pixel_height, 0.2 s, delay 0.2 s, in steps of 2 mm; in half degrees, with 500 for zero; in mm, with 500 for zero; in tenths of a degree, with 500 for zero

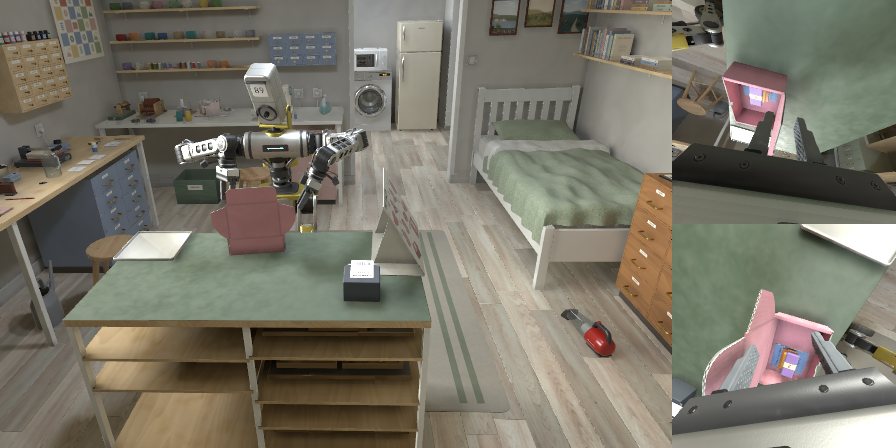R -432 665 1673, -7 98 -19, -57 11 82, 74. L -152 683 1649, -50 87 -3, 12 3 -99, 30. Base. Camera 1704, -1 42 91, 100 3 0

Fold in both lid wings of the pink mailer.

R213193536509545490494 L300203510 B500500500
